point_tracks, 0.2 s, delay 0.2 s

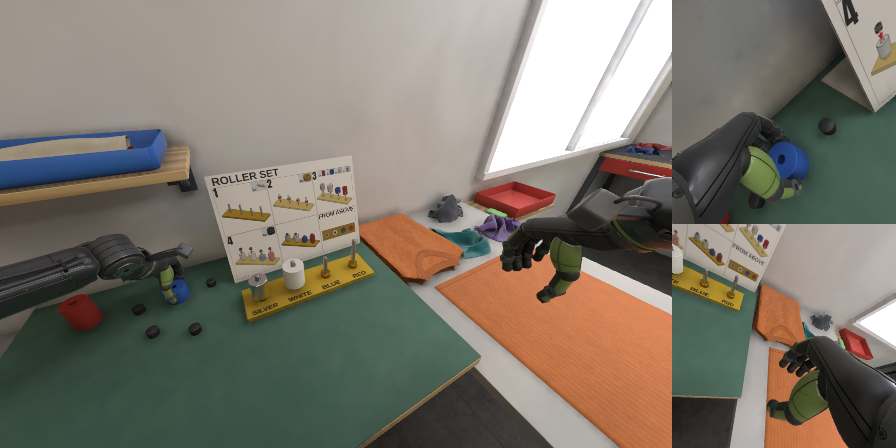R 300 85 366, 0 86 52, -8 -51 85, 49, tips 14 15 124, 21 79 125, 4 79 125, -13 80 122, -28 81 110. L -418 169 612, 0 85 53, 32 50 -80, 51, tips 15 -12 124, 21 -77 126, 4 -79 125, -13 -71 121, -28 -90 109. Base. Head 0 32. Camera 495, 0 -85 -52
0: (565.3, 209.2, 0.304)
1: (545.0, 294.2, 0.336)
2: (510.2, 262.5, 0.395)
3: (0.014, 0.015, 0.124)
4: (0.021, 0.079, 0.125)
5: (0.004, 0.079, 0.125)
6: (-0.013, 0.080, 0.122)
7: (-0.028, 0.081, 0.110)
10: (157.1, 251.5, 0.548)
11: (172.3, 297.6, 0.583)
12: (178.4, 277.9, 0.640)
13: (0.015, -0.012, 0.124)
14: (0.021, -0.077, 0.126)
15: (0.004, -0.079, 0.125)
16: (-0.013, -0.071, 0.121)
17: (-0.028, -0.090, 0.109)
base: (0.000, 0.000, 0.000)
head: (0.003, 0.550)

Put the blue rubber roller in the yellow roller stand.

0: (565.5, 209.2, 0.303)
1: (545.2, 294.3, 0.336)
2: (510.2, 262.5, 0.395)
3: (0.015, 0.014, 0.124)
10: (157.2, 251.6, 0.548)
11: (173.3, 294.7, 0.591)
12: (177.7, 280.5, 0.632)
13: (0.017, -0.042, 0.118)
14: (0.020, -0.061, 0.122)
15: (0.004, -0.071, 0.123)
16: (-0.013, -0.072, 0.121)
17: (-0.028, -0.089, 0.109)
head: (0.006, 0.551)
